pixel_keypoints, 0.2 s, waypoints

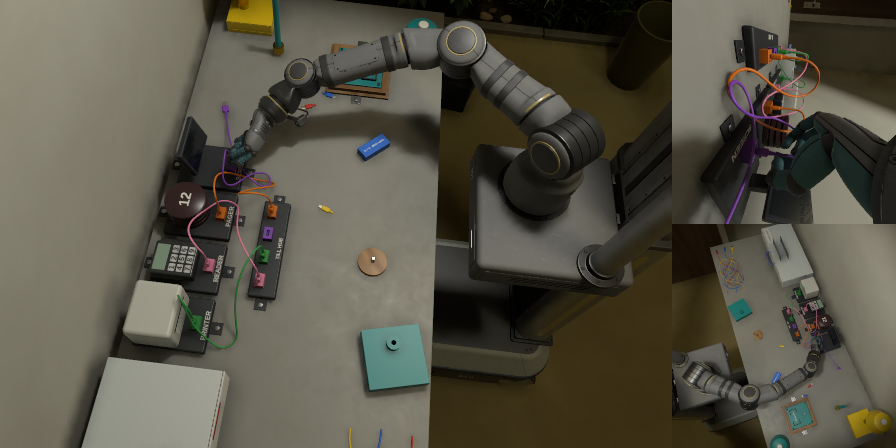R -219 -142 1159, -80 34 50, -10 75 -65, 8, tips 15 24 91, 15 54 92, 5 36 64. Base. Camera 1047, 4 -44 -90

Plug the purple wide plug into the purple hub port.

R452342472408374472406385475t499501500i500499500m500501499 B500500500
